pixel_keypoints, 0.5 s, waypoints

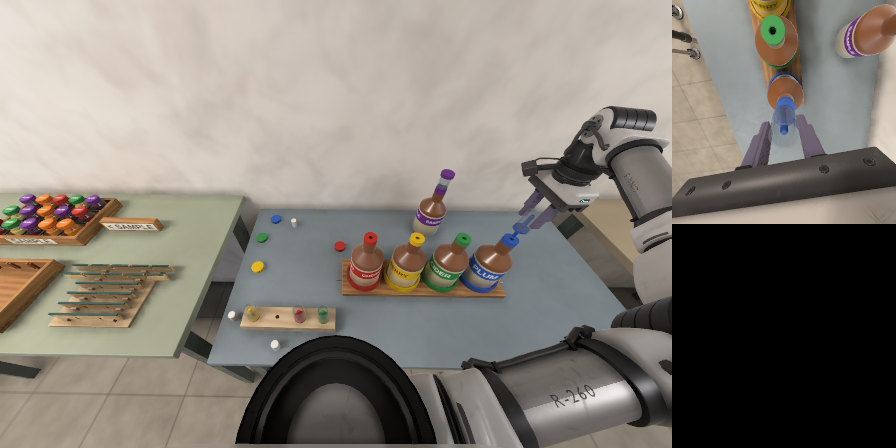R 483 -16 555, -1 67 74, -5 -74 67, 35. Base. Head 0 48. Camera 1463, 0 -67 -74

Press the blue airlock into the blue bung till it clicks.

R729432511699500514687480504 B500500500 E500500
